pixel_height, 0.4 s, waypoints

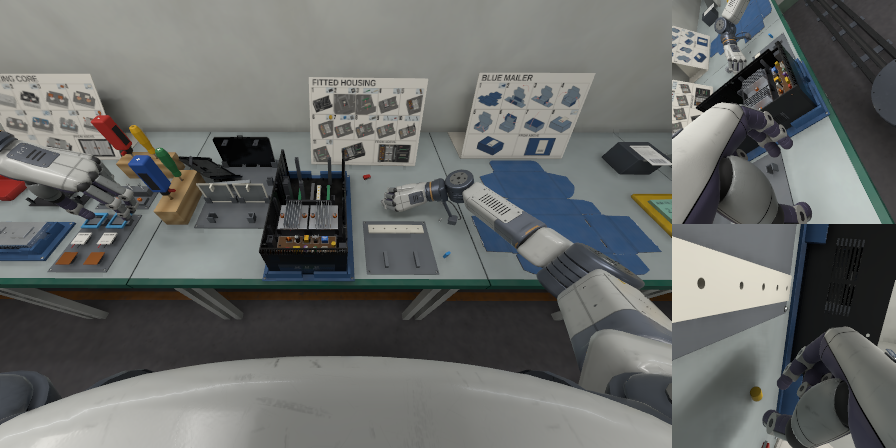R 179 586 521, -41 61 67, -85 0 -52, 12, tips 15 27 125, 15 66 125, 6 44 75, -10 40 66, -22 39 59. L -429 335 267, 0 100 1, -100 0 -9, 54, tips 15 -12 124, 24 -81 126, 6 -82 126, -10 -40 66, -21 -39 59. Base. Head 0 54. Camera 614, 0 81 58, 100 0 0

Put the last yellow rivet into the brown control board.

R386203005500503500500t500500500i499501500m500500500r500500500l500500500 L106211278500500500499t500500500i500499500m500500500r500500500l500500500 B500500500 E500500
